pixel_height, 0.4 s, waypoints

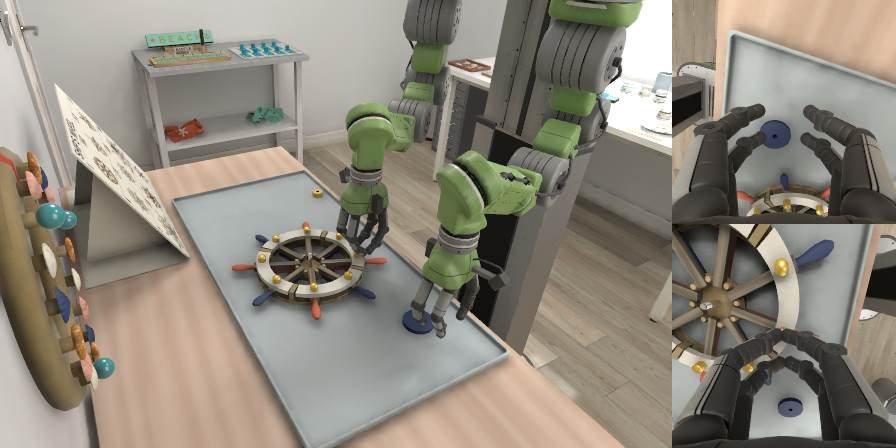R 67 559 803, 0 100 0, 87 0 50, 0, tips 19 -8 147, 18 4 146, -18 7 146, -18 -6 146. L 195 559 596, 0 100 0, -71 0 -70, 42, tips 19 29 147, 18 -29 147, -18 -29 147, -18 29 147. Base. Camera 630, 1 54 84, 100 -3 0

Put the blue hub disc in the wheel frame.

R358242071499500500500t500504498i500498499m500497499r500504498 L438311074499500500501t500500500i500500500m500500500r500500500 B503438499
